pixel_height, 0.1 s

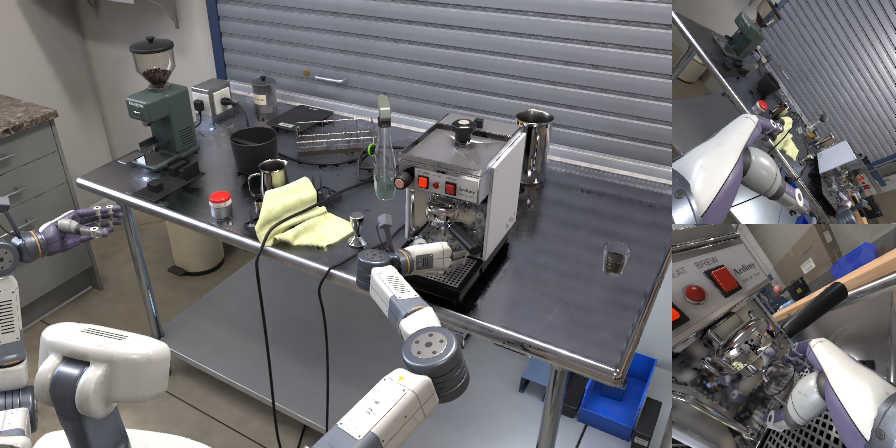R 208 797 1222, 34 25 91, 94 -8 -33, 76, tips 15 1 124, 21 92 126, 4 92 126, -13 92 121, -28 95 107. L -510 672 1147, 100 3 9, 9 -12 -99, 96, tips 15 12 123, 21 -106 124, 4 -106 125, -13 -107 122, -28 -104 102. Base. Camera 902, -2 52 85, 100 4 0

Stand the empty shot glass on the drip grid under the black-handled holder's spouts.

R439244106499501500500t500500500i500500500m500500500r500499500l500499500 L108221231
